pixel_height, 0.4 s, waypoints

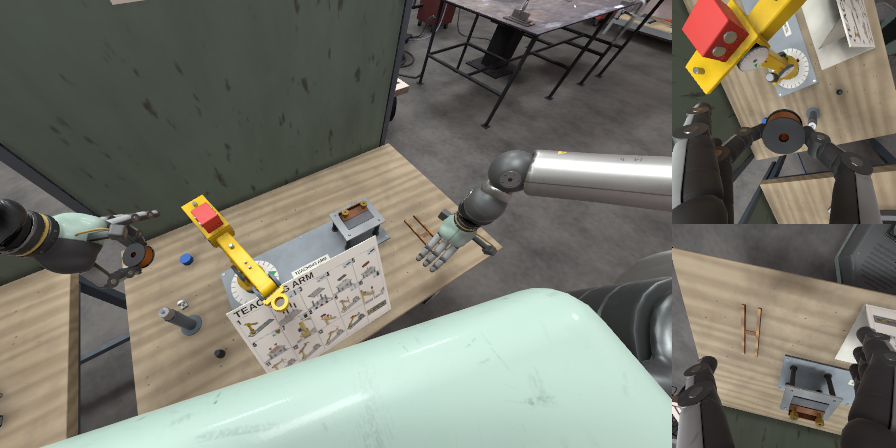R 313 620 355, 3 99 17, -70 14 -70, 126, tips 0 -86 138, 23 85 140, 0 85 140, -23 84 140. L -387 427 215, 12 95 28, 6 28 -96, 34, tips 0 27 144, 23 -85 142, 0 -25 146, -23 -82 144. Base. Camera 836, 0 83 56, 100 0 0

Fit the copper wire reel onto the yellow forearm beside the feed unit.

R443241215500500500500t500500500i500500500m500500500r500501500 L206222445474543519485t500472488i500500500m500542479r500500500 B500500500
